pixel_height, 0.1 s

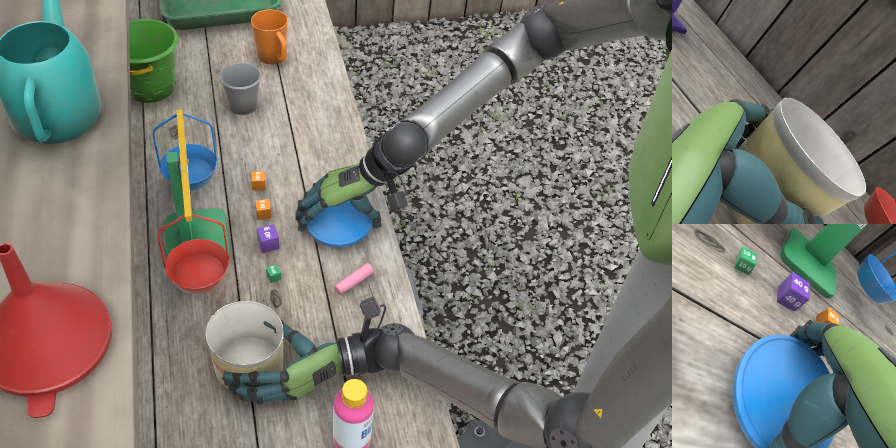R 24 1119 982, 0 100 6, -100 0 -4, 96, tips 15 -19 119, 22 118 117, 4 117 120, -13 116 118, -28 107 100. L -114 1079 685, -88 14 45, 46 5 89, 96, tips 20 10 123, 23 -109 123, 5 -105 125, -12 -104 122, -28 -100 105. Camera 1129, 1 75 66, 100 -1 0

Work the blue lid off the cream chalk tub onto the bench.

R339224009t499498499i500500499m500501498r500502498l500502498 L251351046501500499492t499450498i497531506m499515501r500508502l500499500
